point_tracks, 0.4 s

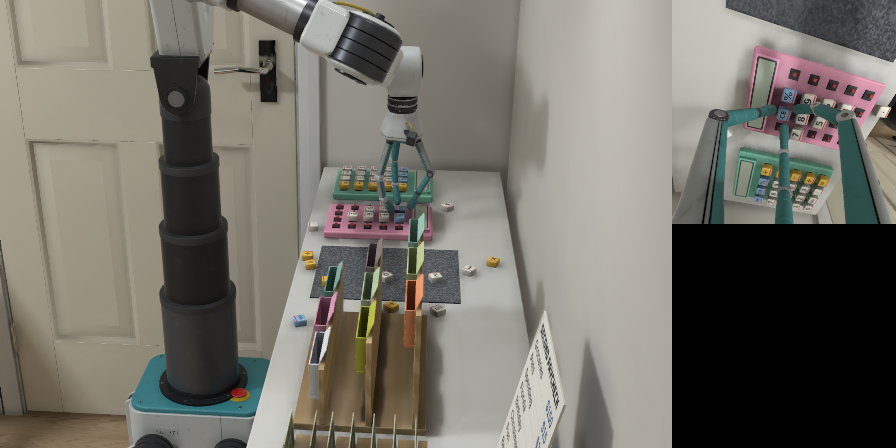R 133 -43 2049, 1 91 41, -94 -13 31, 29, tips 0 -20 200, 19 12 200, -17 10 200. Base. Camera 853, 0 -91 -41
0: (400.5, 147.9, 1.999)
1: (410.7, 204.0, 2.041)
2: (387.9, 200.9, 2.057)
3: (0.000, -0.020, 0.200)
4: (0.019, 0.012, 0.200)
5: (-0.017, 0.010, 0.200)
base: (0.000, 0.000, 0.000)

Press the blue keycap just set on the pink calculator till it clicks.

0: (407.4, 145.4, 2.012)
1: (417.2, 201.2, 2.053)
2: (394.8, 198.2, 2.069)
4: (0.019, 0.011, 0.200)
5: (-0.018, 0.010, 0.200)
